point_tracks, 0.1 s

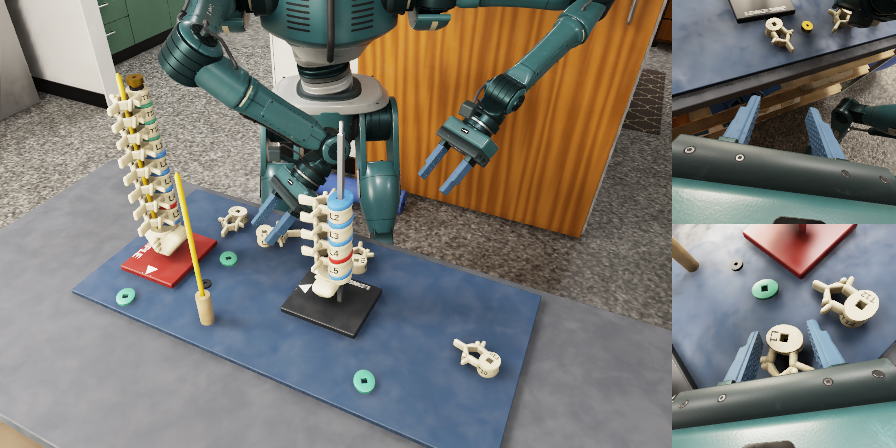R -139 11 1066, -63 77 14, -50 -53 69, 54. L 196 -86 1069, -61 78 13, -52 -52 67, 55. Base. Camera 701, 0 -79 -61
0: (301.9, 180.9, 1.050)
1: (272.0, 238.8, 1.041)
2: (256.6, 218.6, 1.092)
10: (473.8, 130.2, 1.053)
11: (422.3, 170.3, 1.094)
12: (447.0, 188.3, 1.043)
base: (0.000, 0.000, 0.000)

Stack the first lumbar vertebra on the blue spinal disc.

0: (301.8, 180.8, 1.050)
1: (269.6, 235.6, 1.048)
2: (258.8, 221.4, 1.084)
10: (473.6, 130.2, 1.053)
11: (422.2, 170.4, 1.094)
12: (446.9, 188.3, 1.043)
